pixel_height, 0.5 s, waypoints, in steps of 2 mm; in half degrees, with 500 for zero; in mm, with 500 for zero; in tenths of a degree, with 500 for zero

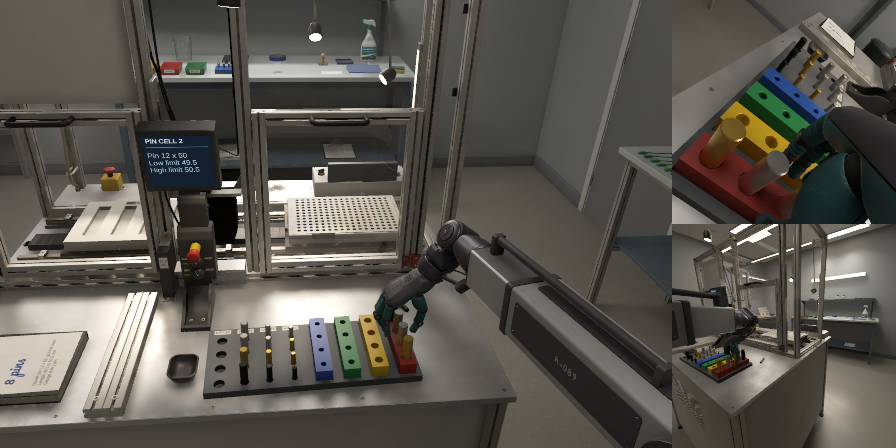R 153 758 907, 1 100 -3, -99 0 -14, 43, tips 15 19 122, 21 76 123, 4 77 123, -13 76 120, -28 78 107. Base. Camera 1718, 1 49 87, 100 -2 0

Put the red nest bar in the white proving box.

R398336469500500500491t500505500i500496500m500495500r500494500l500495501 B500500500
